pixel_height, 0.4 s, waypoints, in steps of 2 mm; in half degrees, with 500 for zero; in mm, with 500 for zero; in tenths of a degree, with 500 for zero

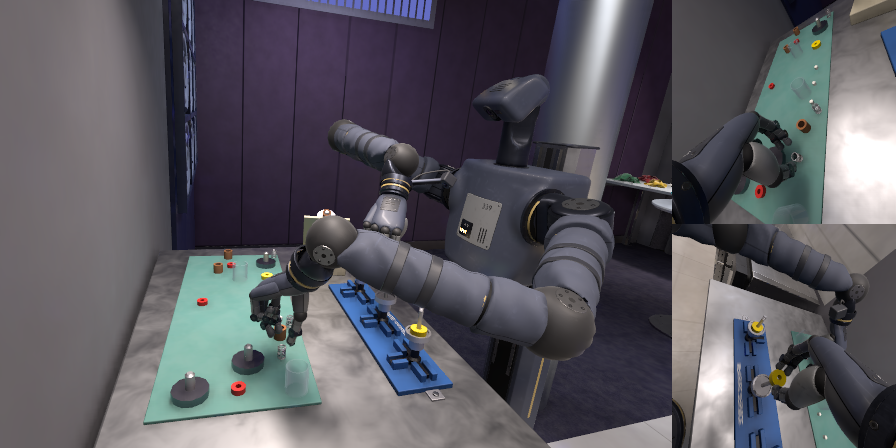R 127 281 728, 0 100 0, -30 0 -95, 22, tips 15 28 125, 24 65 126, 6 64 125, -10 40 63, -22 39 57. L -63 365 592, 0 100 0, 77 0 -64, 25, tips 15 -27 124, 24 -67 126, 7 -67 125, -10 -40 66, -22 -39 60. Base. Camera 1281, 2 27 96, 100 -8 0

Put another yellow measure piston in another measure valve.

R387267496500500500496t500503500i500498500m500500500r500500501l501500500 L282332458500500500501t500500500i500499499r500500500l500500501 B500500500
